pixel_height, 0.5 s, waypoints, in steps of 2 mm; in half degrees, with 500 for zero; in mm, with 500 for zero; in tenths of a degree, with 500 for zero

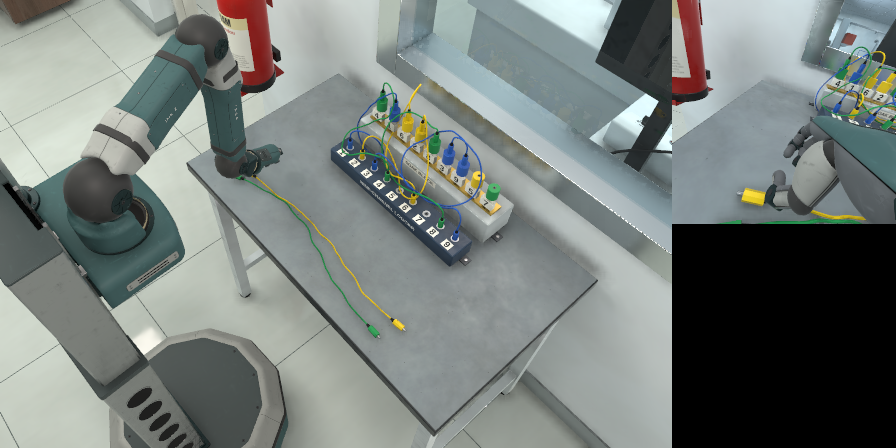R -217 1286 1084, -21 91 36, 85 -1 53, 12, tips 17 28 107, 17 67 108, 6 43 74. Base. Camera 2125, -1 82 57, 100 1 0

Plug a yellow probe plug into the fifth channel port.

R256168411500500501499t500500500i500500500m500500500 B500500500
